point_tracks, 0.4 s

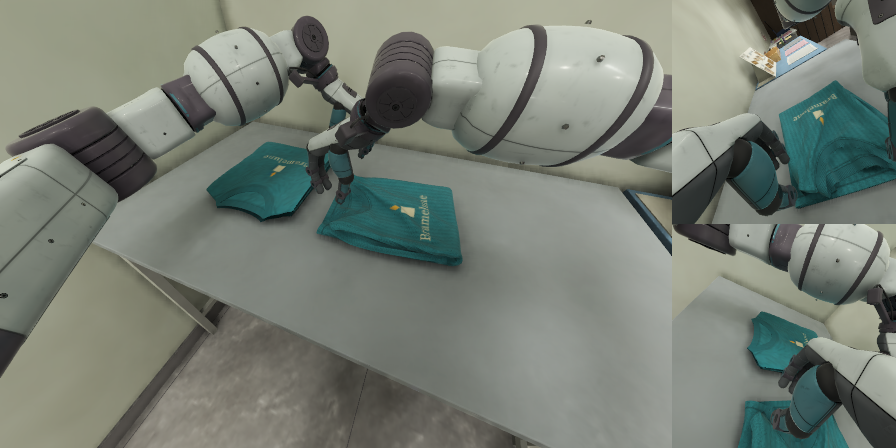R -11 -75 497, 1 71 71, -69 -51 51, 36, tips 21 30 153, 30 86 155, 6 86 154. L 44 -207 625, 0 70 71, -99 -10 10, 36, tips 22 -30 153, 30 -86 154, 6 -86 154. Base. Head 2 46. Camera 1223, 0 -70 -72
0: (328.6, 136.3, 0.412)
1: (338.9, 194.9, 0.483)
2: (321.7, 184.0, 0.512)
3: (0.021, 0.030, 0.153)
4: (0.030, 0.086, 0.155)
5: (0.006, 0.086, 0.154)
10: (353.3, 102.1, 0.539)
11: (340.8, 148.1, 0.627)
12: (360.9, 149.5, 0.622)
13: (0.022, -0.030, 0.153)
14: (0.030, -0.086, 0.154)
15: (0.006, -0.086, 0.154)
base: (0.000, 0.000, 0.000)
head: (0.039, 0.800)

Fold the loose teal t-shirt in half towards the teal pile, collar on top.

0: (331.5, 137.6, 0.409)
1: (342.1, 198.3, 0.475)
2: (323.2, 183.8, 0.513)
3: (0.021, 0.024, 0.153)
4: (0.030, 0.092, 0.155)
5: (0.006, 0.092, 0.154)
10: (354.4, 103.9, 0.540)
11: (339.1, 149.3, 0.630)
12: (364.7, 151.2, 0.622)
13: (0.022, -0.021, 0.153)
14: (0.030, -0.094, 0.154)
15: (0.006, -0.095, 0.154)
base: (0.000, 0.000, 0.001)
